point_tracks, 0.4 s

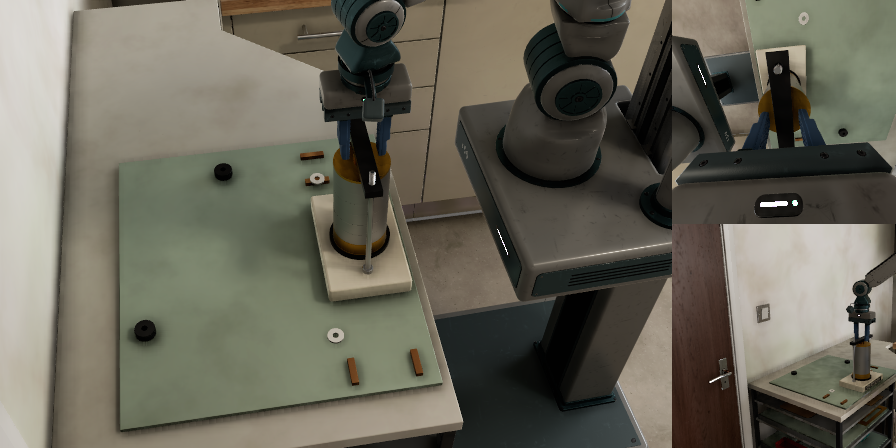R 37 -105 1170, 0 65 76, -99 12 -11, 39. Base. Camera 1059, 0 -65 -76
0: (364.7, 76.8, 1.079)
1: (383.4, 143.2, 1.173)
2: (340.6, 148.0, 1.167)
base: (0.000, 0.000, 0.000)

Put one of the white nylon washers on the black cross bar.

0: (357.6, 37.1, 1.057)
1: (377.4, 109.0, 1.150)
2: (333.3, 111.6, 1.147)
